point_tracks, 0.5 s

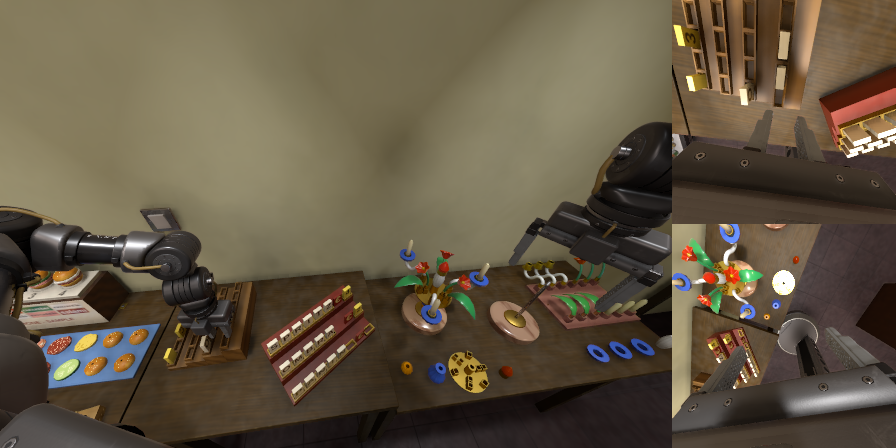R 372 92 379, 0 78 62, 65 48 -59, 110. L -316 296 612, 0 78 62, 100 -2 2, 31. Camera 775, 0 -78 -62
0: (609.8, 221.4, 0.304)
1: (512.1, 255.6, 0.417)
2: (607.9, 303.7, 0.340)
10: (203.0, 307.2, 0.537)
11: (228.8, 331.0, 0.612)
12: (209.7, 331.6, 0.611)

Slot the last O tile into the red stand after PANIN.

0: (609.4, 221.6, 0.304)
1: (512.0, 255.8, 0.417)
2: (607.7, 303.8, 0.340)
10: (177.2, 309.6, 0.545)
11: (206.1, 331.9, 0.622)
12: (186.4, 334.6, 0.617)
